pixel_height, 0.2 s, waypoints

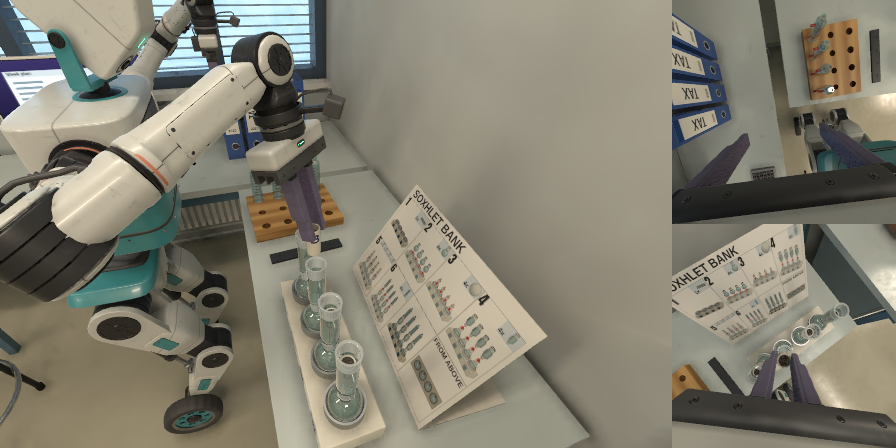R -33 346 408, 22 97 -11, -45 1 -89, 24. L -368 319 1041, 0 100 0, 32 0 -95, 128. Base. Camera 672, 1 63 77, 100 -2 0

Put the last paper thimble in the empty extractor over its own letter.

R314233318499500499476 L218092352 B500500500
